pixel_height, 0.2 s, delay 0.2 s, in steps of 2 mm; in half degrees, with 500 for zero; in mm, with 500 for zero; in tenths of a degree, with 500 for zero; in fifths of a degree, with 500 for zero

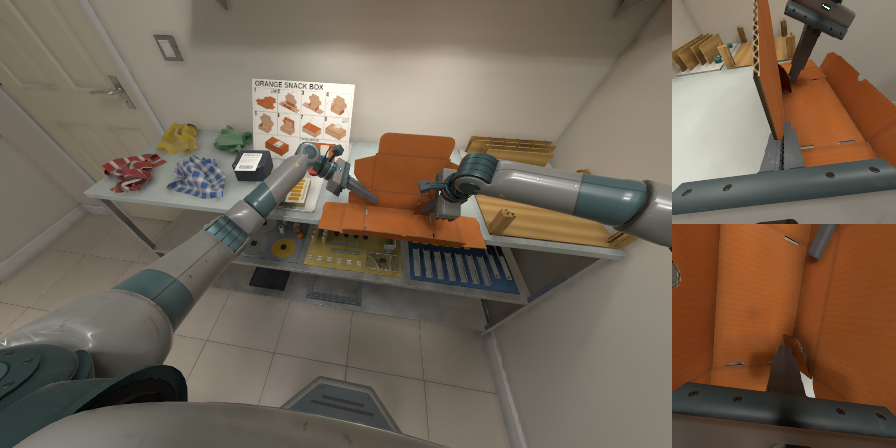R 290 514 514, -2 89 46, 15 -45 88, 0. L 127 509 575, 84 53 -14, -16 -1 -99, 2. Base. Head 10 48. Camera 1398, 0 75 67, 100 0 0

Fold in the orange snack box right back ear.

R420207442503501495501 L373197444501500500498 B500500500 E501500
